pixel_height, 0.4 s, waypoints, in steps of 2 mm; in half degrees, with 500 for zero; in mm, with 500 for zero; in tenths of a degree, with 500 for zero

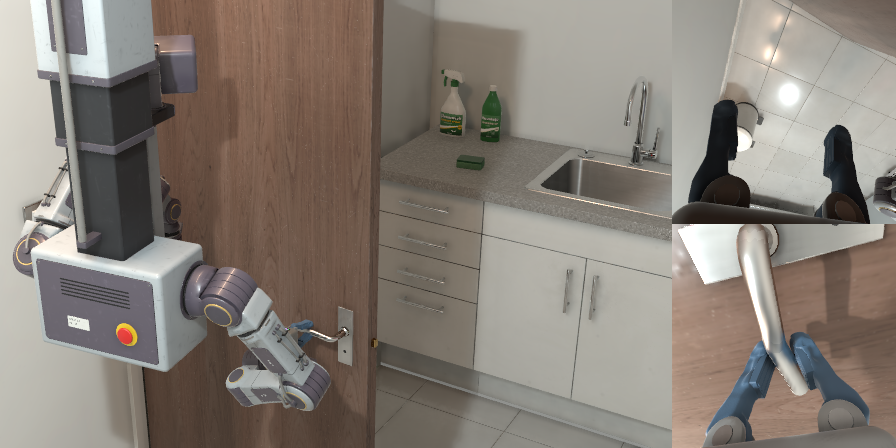R -67 1163 2050, 57 0 82, 2 100 -2, 11. L -404 1082 2170, 0 100 0, 92 0 -40, 72. Base. Camera 2184, 0 40 92, 100 0 0

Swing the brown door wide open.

R302327511502497503491 L168275552500500500500 B497506495
